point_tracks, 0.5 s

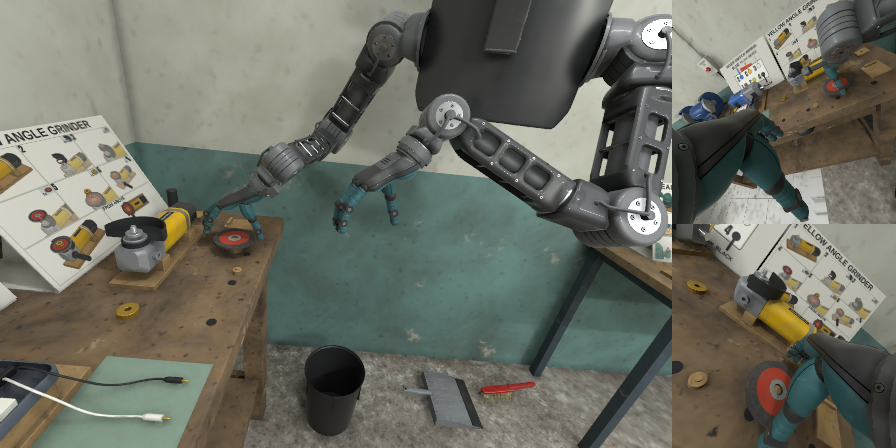R -255 23 777, -17 87 46, -99 -15 -7, 96, tips 15 -19 120, 21 112 121, 4 112 122, -13 113 118. L 60 -6 598, -10 90 43, 95 -4 31, 96, tips 15 12 123, 21 -106 124, 4 -106 125, -13 -107 122. Base. Camera 427, 10 -90 -43
0: (233.4, 187.9, 0.722)
1: (255.9, 235.9, 0.781)
2: (209.0, 228.9, 0.774)
3: (0.015, -0.019, 0.120)
4: (0.021, 0.112, 0.121)
5: (0.004, 0.112, 0.122)
6: (-0.013, 0.113, 0.118)
10: (376.1, 158.2, 0.547)
11: (393.4, 218.9, 0.615)
12: (337.6, 221.2, 0.580)
13: (0.015, 0.012, 0.123)
14: (0.021, -0.106, 0.124)
15: (0.004, -0.106, 0.125)
16: (-0.013, -0.107, 0.122)
base: (0.000, 0.000, 0.000)

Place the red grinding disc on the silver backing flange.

0: (233.2, 197.5, 0.731)
1: (255.4, 244.3, 0.789)
2: (209.0, 237.4, 0.781)
4: (0.021, 0.111, 0.121)
10: (376.1, 158.2, 0.547)
11: (393.3, 218.9, 0.616)
12: (337.6, 221.1, 0.580)
